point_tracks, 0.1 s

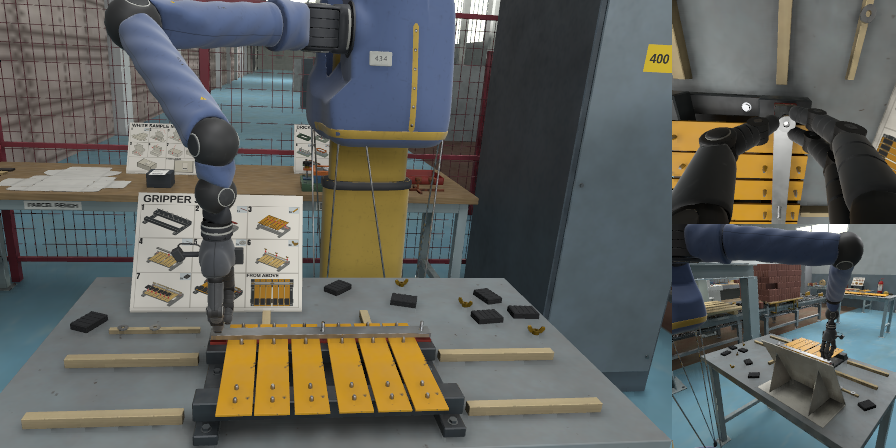R -237 191 1052, -5 95 32, -10 -32 94, 11, tips 0 -17 176, 15 16 177, -15 16 178. Base. Camera 607, 5 -95 -30
0: (216.8, 262.7, 1.014)
1: (217.2, 321.1, 1.038)
2: (219.0, 313.6, 1.067)
3: (0.000, -0.017, 0.176)
4: (0.015, 0.016, 0.177)
5: (-0.015, 0.016, 0.178)
base: (0.000, 0.000, 0.000)

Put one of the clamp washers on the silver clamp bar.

0: (216.7, 265.6, 1.015)
1: (217.5, 322.5, 1.044)
2: (218.6, 317.6, 1.063)
3: (0.000, -0.013, 0.174)
4: (0.015, 0.012, 0.176)
5: (-0.015, 0.010, 0.176)
